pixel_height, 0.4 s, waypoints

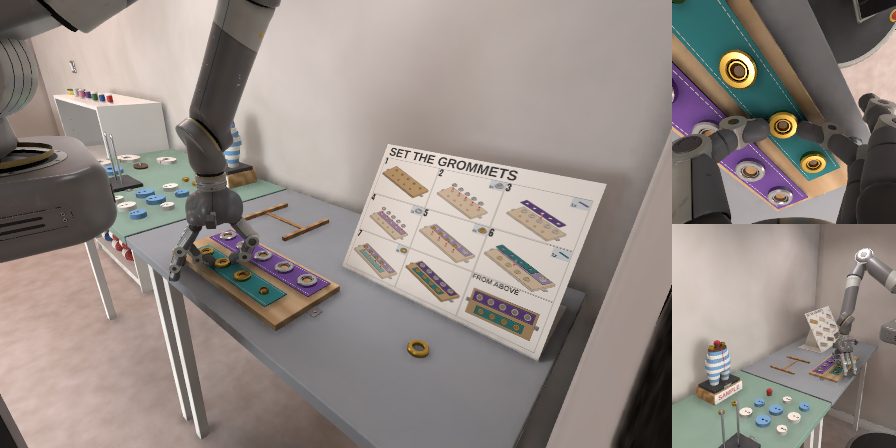R -246 408 686, 0 100 0, -99 0 -17, 28, tips 0 -28 158, 30 95 176, 0 24 160, -30 95 176. Camera 435, 1 41 91, 100 -1 0

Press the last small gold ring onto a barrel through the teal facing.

R221257038500500500513t500495500i500519489m500507500r500517491
